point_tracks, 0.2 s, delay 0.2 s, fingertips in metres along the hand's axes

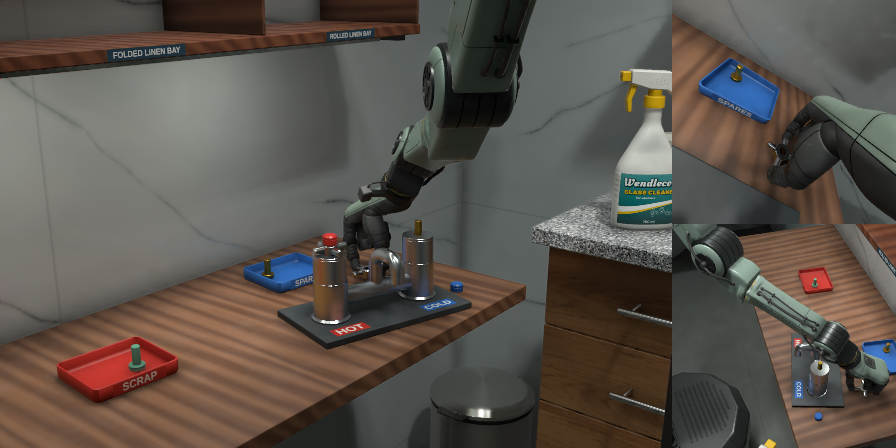R 56 78 1467, 2 96 28, -52 -23 82, 34, tips 20 20 149, 20 91 150, 8 54 76, -13 51 68. Camera 517, -1 -96 -29
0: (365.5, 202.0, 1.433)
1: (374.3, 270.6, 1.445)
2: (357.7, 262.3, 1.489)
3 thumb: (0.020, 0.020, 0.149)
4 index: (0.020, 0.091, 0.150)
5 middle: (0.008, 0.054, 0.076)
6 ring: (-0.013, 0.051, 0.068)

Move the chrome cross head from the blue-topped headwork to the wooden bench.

0: (365.4, 202.4, 1.433)
1: (374.4, 271.0, 1.446)
2: (357.5, 262.7, 1.489)
3 thumb: (0.020, 0.018, 0.149)
4 index: (0.020, 0.092, 0.150)
